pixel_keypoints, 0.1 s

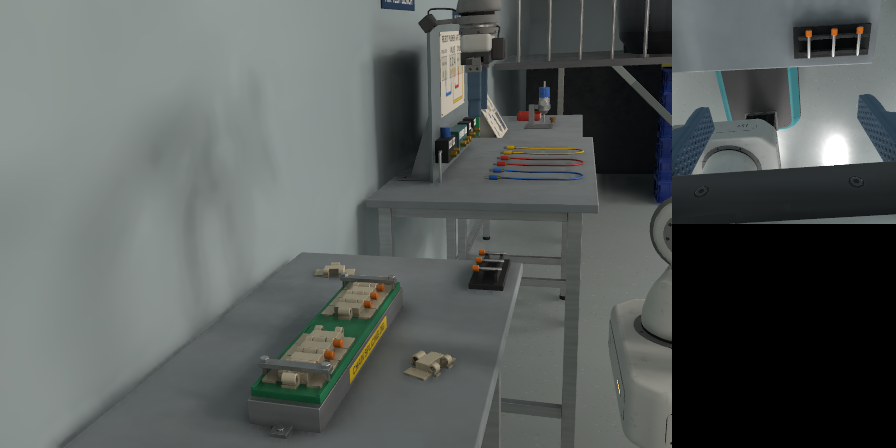R 247 -205 1219, 6 96 26, 28 -26 92, 110. Camera 476, -6 -96 -26

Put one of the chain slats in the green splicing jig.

R640217500637327516642319485
